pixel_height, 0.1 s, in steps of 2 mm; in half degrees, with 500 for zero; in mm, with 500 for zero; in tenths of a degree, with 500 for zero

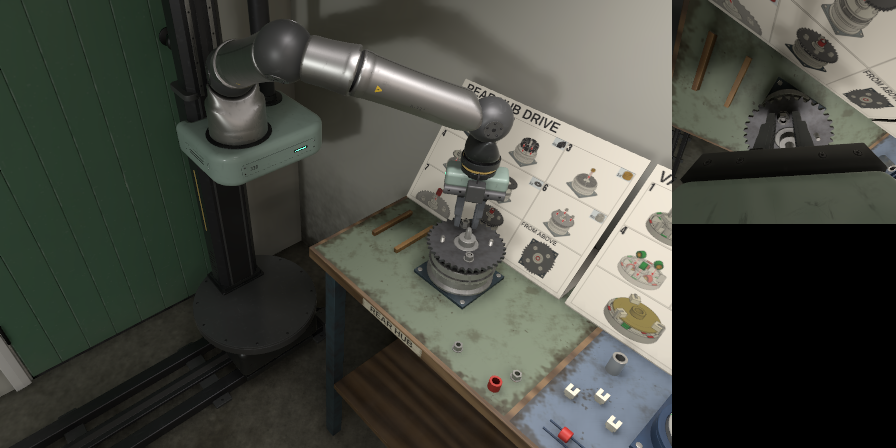R 265 648 768, 0 100 0, 98 0 -22, 23. Base. Camera 1559, 1 65 76, 100 -1 0

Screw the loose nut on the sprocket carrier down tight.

R465219456500441500500 B500500500
